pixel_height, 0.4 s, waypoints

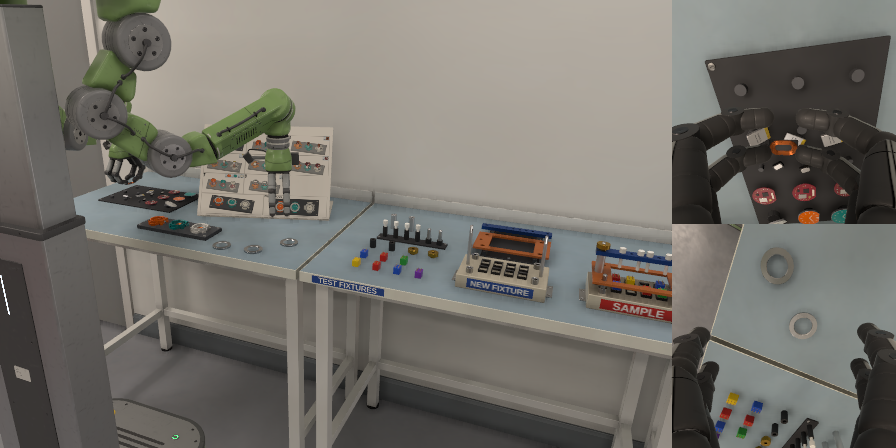R -145 476 1414, 0 100 0, -9 0 100, 126, tips 18 -74 147, 18 74 147, -18 74 147, -18 -74 147. L -715 559 1850, 0 100 0, 52 0 86, 17, tips 19 17 130, 18 -16 130, -18 -18 132, -18 18 132. Base. Camera 612, 0 36 93, 100 -1 0

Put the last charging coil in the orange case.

R279201135500500500500 L126182053500500500501t500500500i500499500m500504498r500496498 B500500500
